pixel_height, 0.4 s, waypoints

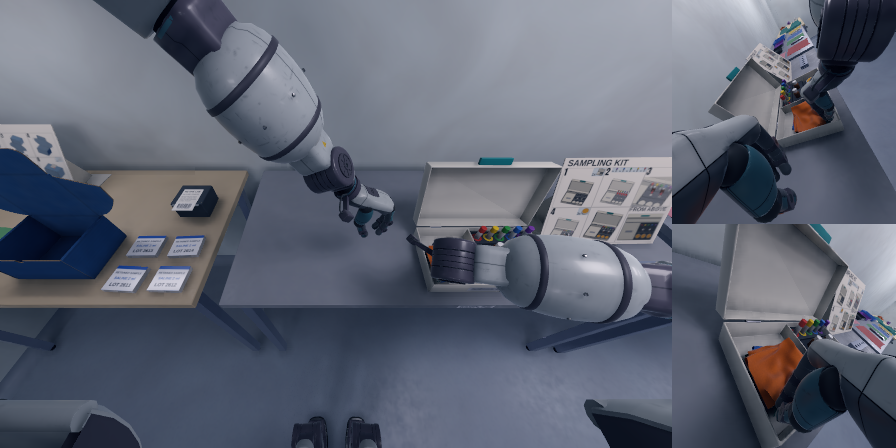R 321 618 319, 0 100 0, 82 0 58, 0, tips 19 49 153, 26 62 154, 9 56 79. L 102 505 401, 0 100 0, -94 0 -34, 21, tips 22 -37 153, 30 -79 155, 6 -78 154. Base. Head 0 50. Camera 671, 0 77 64, 100 0 0

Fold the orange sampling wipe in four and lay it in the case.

R441273052500499500505t503490500i498514501m500497514 L370229166500500500501t500501500i500500499m500500501 B500500500 E500500
